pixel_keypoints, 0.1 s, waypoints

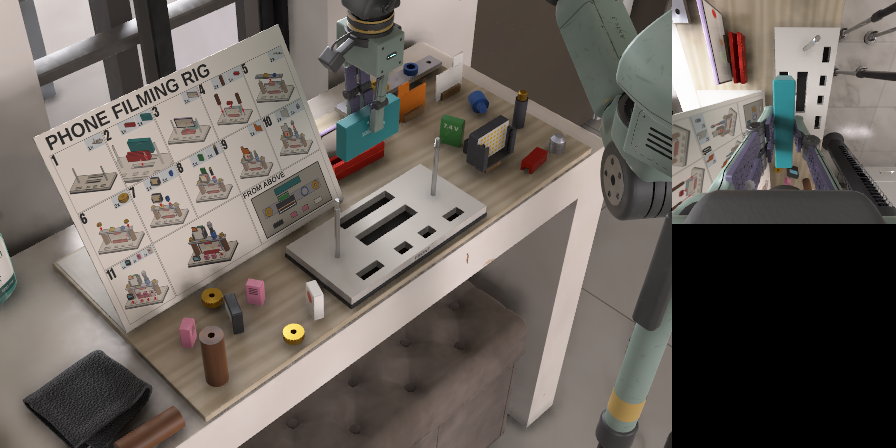R 47 -159 1386, 0 74 68, 68 50 -55, 21. Base. Camera 1039, 0 -74 -68

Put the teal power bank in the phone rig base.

R532267521523362518538376522 B500500500
